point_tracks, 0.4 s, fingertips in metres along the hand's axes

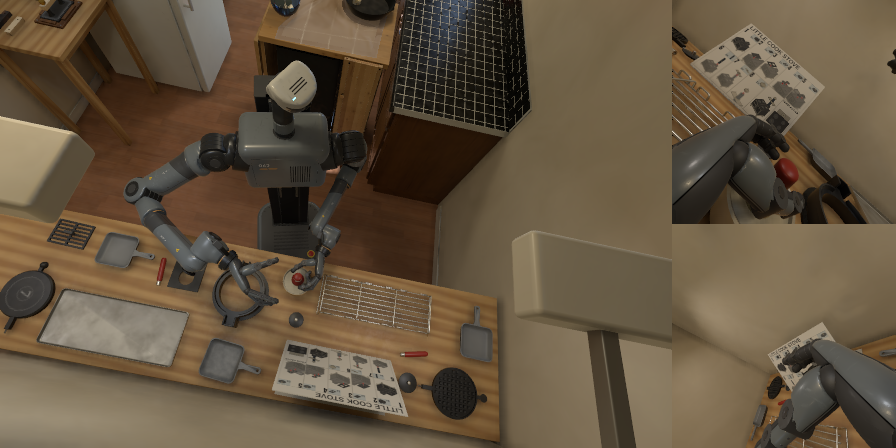R -184 168 934, 98 2 19, 1 99 -15, 96, tips 17 -13 122, 29 106 123, 6 107 125, -18 107 121. L -150 216 1243, -90 44 -6, -44 -85 30, 56, tips 16 -10 123, 27 -83 124, 6 -83 125, -13 -40 67. Base. Camera 1336, 11 -37 -92
0: (231.0, 280.3, 0.912)
1: (273.5, 260.0, 0.943)
2: (272.7, 299.7, 0.925)
3 thumb: (0.017, -0.013, 0.122)
4 index: (0.029, 0.106, 0.123)
5 middle: (0.006, 0.107, 0.125)
6 ring: (-0.018, 0.107, 0.121)
10: (324.4, 264.0, 1.251)
11: (293.3, 268.9, 1.255)
12: (301.0, 286.3, 1.232)
13 thumb: (0.016, -0.010, 0.123)
14 index: (0.027, -0.083, 0.124)
15 middle: (0.006, -0.083, 0.125)
16 ring: (-0.013, -0.040, 0.067)
base: (0.000, 0.000, 0.000)

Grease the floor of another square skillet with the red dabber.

0: (231.1, 280.3, 0.912)
1: (273.6, 260.0, 0.943)
2: (272.9, 299.7, 0.925)
10: (326.4, 262.3, 1.240)
11: (295.5, 267.7, 1.252)
12: (303.2, 285.0, 1.229)
13 thumb: (0.017, -0.011, 0.123)
15 middle: (0.006, -0.083, 0.124)
16 ring: (-0.013, -0.040, 0.066)
